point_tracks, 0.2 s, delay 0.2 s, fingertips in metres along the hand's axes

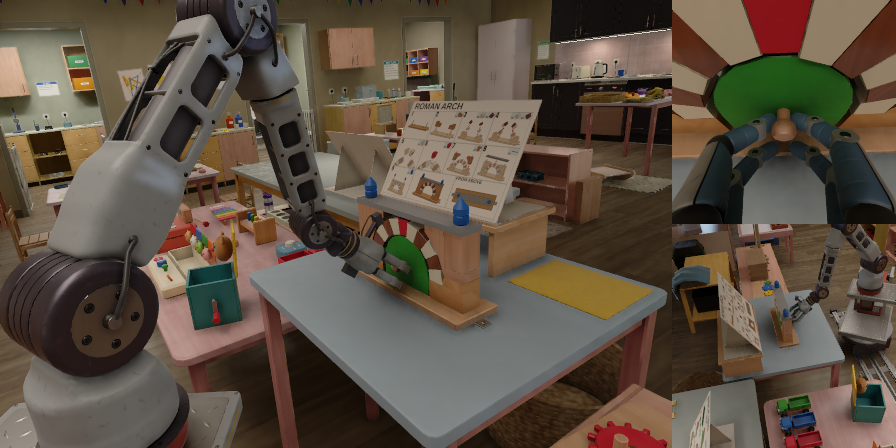R 134 110 972, 71 43 56, 52 23 -83, 13, tips 19 -15 147, 18 14 146, -18 14 146, -18 -15 146. Base. Camera 472, -9 -95 -31
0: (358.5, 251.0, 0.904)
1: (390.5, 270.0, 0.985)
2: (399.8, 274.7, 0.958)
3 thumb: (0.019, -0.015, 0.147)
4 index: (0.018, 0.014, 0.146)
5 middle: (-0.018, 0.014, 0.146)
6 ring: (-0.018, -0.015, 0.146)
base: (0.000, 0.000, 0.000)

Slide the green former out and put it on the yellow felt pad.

0: (351.9, 253.5, 0.896)
1: (384.7, 272.4, 0.977)
2: (393.9, 277.3, 0.949)
4 index: (0.018, 0.015, 0.146)
6 ring: (-0.018, -0.015, 0.147)
